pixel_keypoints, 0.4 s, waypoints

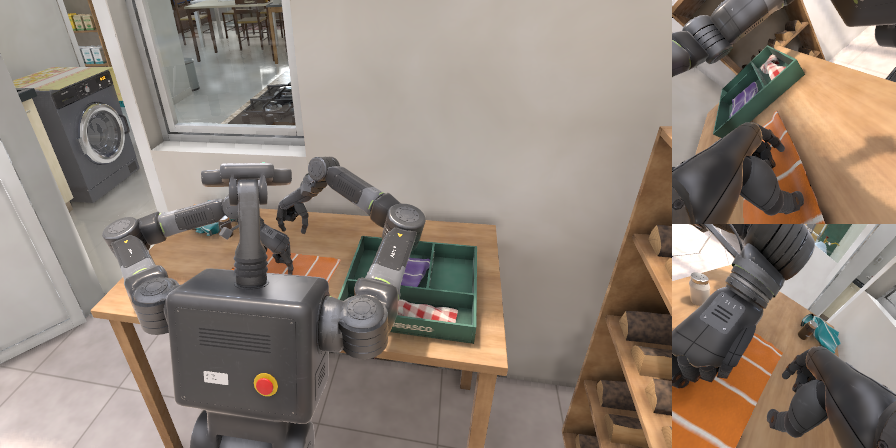R -130 14 1415, 4 90 44, -95 -10 29, 32, tips 15 15 124, 15 79 126, 7 44 74, -10 40 66, -21 39 59. L -169 132 1338, 6 85 53, -95 -11 29, 43, tips 15 -7 124, 15 -86 125, 7 -44 74, -10 -40 66, -21 -39 59. Base. Camera 1605, -6 -84 -53

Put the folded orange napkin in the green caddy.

R454451500465507499448504501t500500500i500500500m500500500r500500499l500500499 L436523507433572506450576508t500499500i500500500r500500500l501499499 B499500500
